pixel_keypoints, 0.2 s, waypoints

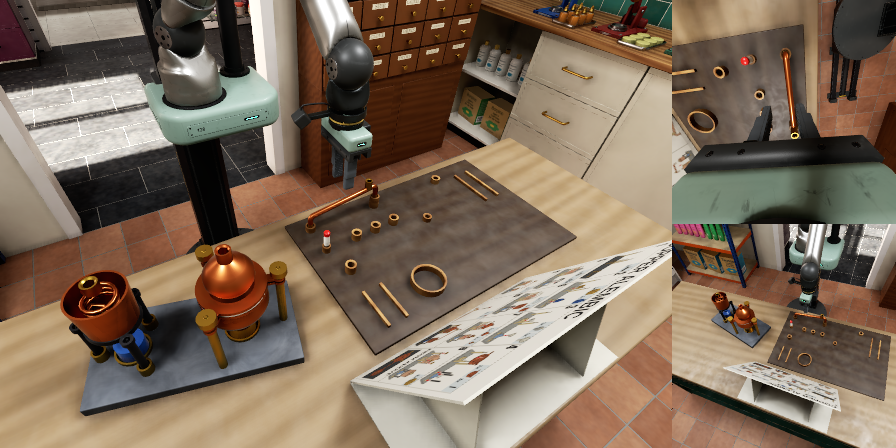R 14 -96 755, -4 73 69, -48 -62 63, 35. Base. Camera 588, 4 -72 -69

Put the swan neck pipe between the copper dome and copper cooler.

R513355536517442534504422531
